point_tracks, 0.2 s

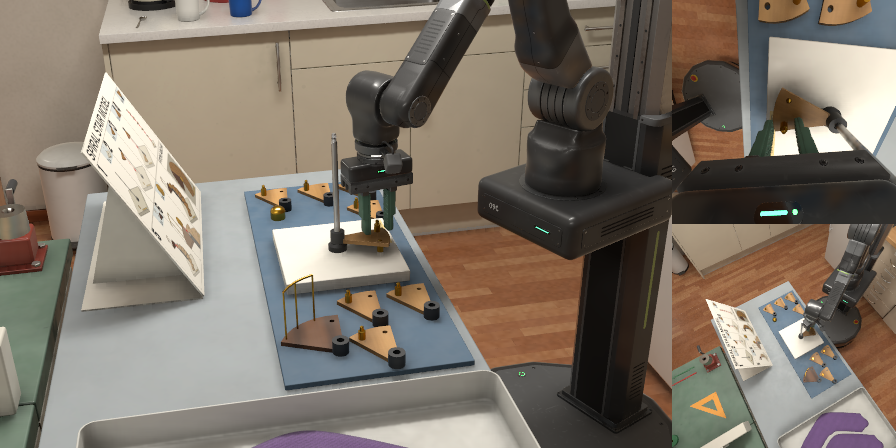R 70 -1 1473, 3 90 44, -94 18 -30, 30. Base. Camera 1572, -3 -90 -44
0: (375.5, 156.4, 1.420)
1: (389.8, 219.9, 1.480)
2: (362.8, 225.1, 1.466)
base: (0.000, 0.000, 0.000)

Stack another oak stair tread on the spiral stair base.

0: (375.2, 145.8, 1.413)
1: (389.7, 210.0, 1.473)
2: (362.6, 215.3, 1.458)
